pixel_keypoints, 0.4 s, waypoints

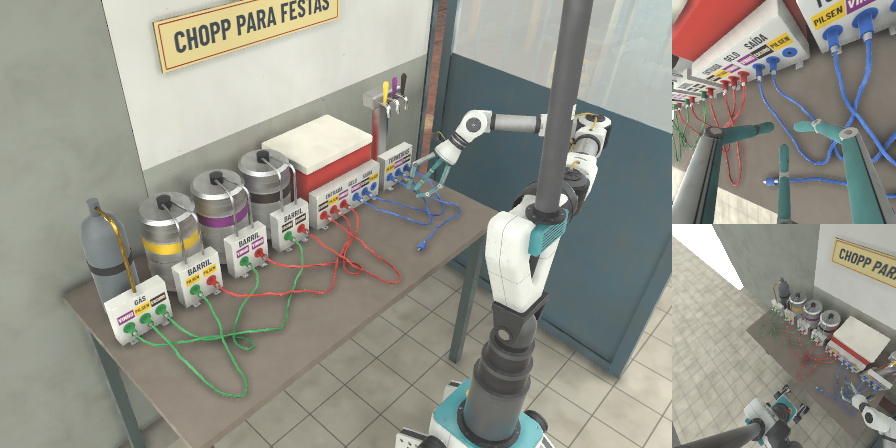R 266 -115 1898, -59 70 40, 80 44 41, 34, tips 0 -23 199, 21 12 199, -20 12 199. Base. Camera 1973, 1 -79 -61

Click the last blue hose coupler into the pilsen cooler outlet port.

R603422477579469459590473473t500500500i501500500m500499500 B500500500
